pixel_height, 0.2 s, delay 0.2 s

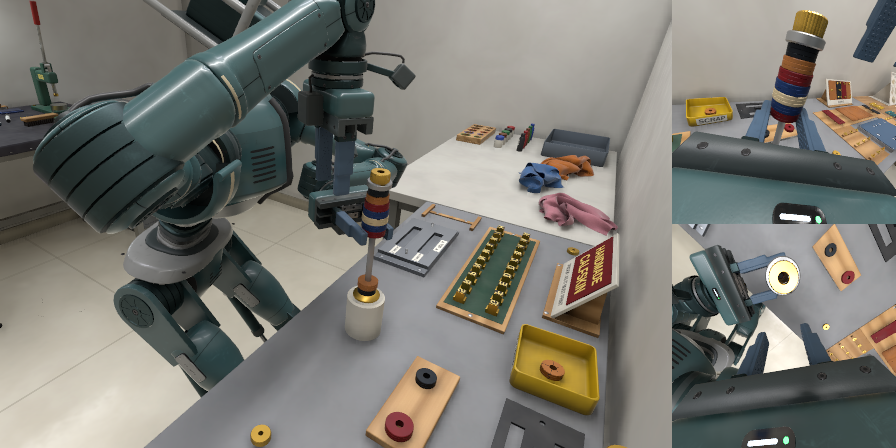R 4 196 517, 0 100 0, 44 1 -90, 46. L 70 288 536, 45 4 -89, -89 -1 -45, 35. Base. Camera 478, 2 46 89, 100 -5 0

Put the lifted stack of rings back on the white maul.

R331177282 L372240177500500500465 B500500500
